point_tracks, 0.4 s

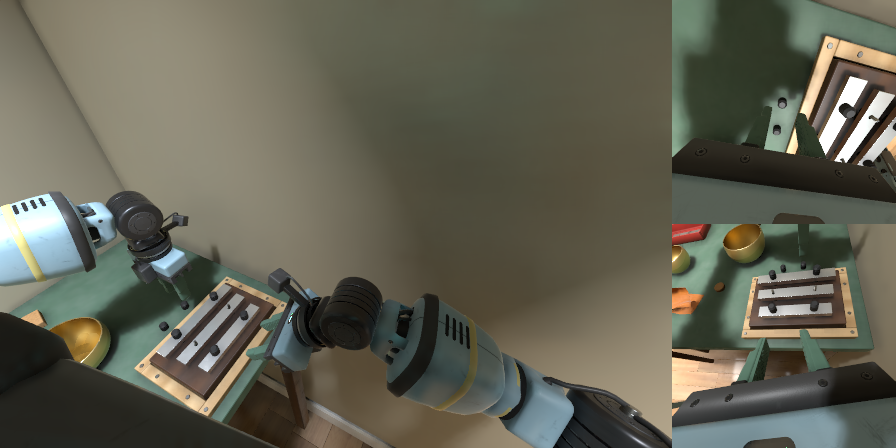R -128 200 491, -72 40 57, 25 -62 75, 44. L -352 146 627, 0 78 63, 90 28 -34, 34. Base. Camera 1429, 0 -77 -64
0: (307.1, 324.3, 0.424)
1: (252.6, 355.6, 0.468)
2: (268.8, 321.8, 0.515)
10: (154.2, 250.2, 0.551)
11: (184.9, 293.5, 0.617)
12: (167.6, 284.8, 0.636)
base: (0.000, 0.000, 0.000)

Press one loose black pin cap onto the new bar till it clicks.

0: (307.0, 324.2, 0.423)
1: (252.6, 355.6, 0.467)
2: (268.8, 321.7, 0.515)
10: (155.8, 254.7, 0.559)
11: (186.2, 296.6, 0.626)
12: (169.1, 287.8, 0.644)
